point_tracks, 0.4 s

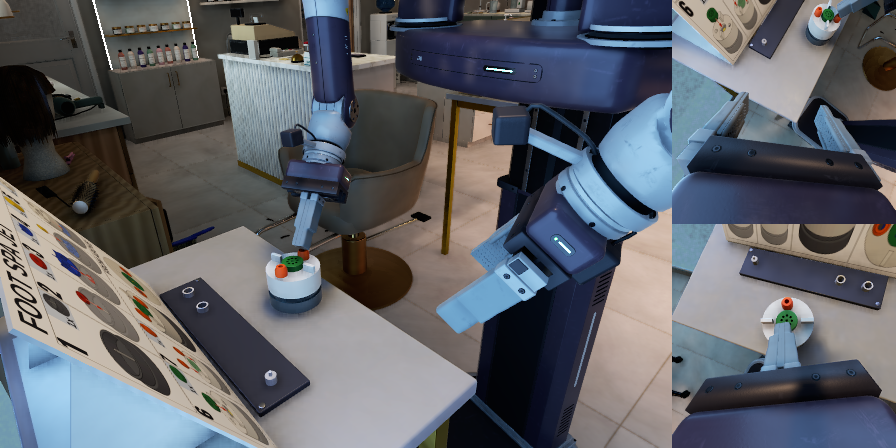R -52 25 690, -23 95 -19, -92 -15 36, 0. L 131 55 420, -50 56 66, 51 -43 74, 94. Base. Camera 1281, -5 -89 -46
0: (319.5, 167.2, 0.713)
1: (307.2, 240.2, 0.687)
2: (295.6, 238.2, 0.694)
10: (584.1, 206.5, 0.340)
11: (489.2, 252.4, 0.462)
12: (454.7, 316.1, 0.377)
base: (0.000, 0.000, 0.000)

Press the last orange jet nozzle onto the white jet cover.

0: (318.1, 159.7, 0.705)
1: (306.4, 233.8, 0.680)
2: (294.6, 231.8, 0.687)
10: (583.8, 206.1, 0.340)
11: (488.9, 252.1, 0.462)
12: (454.3, 315.9, 0.377)
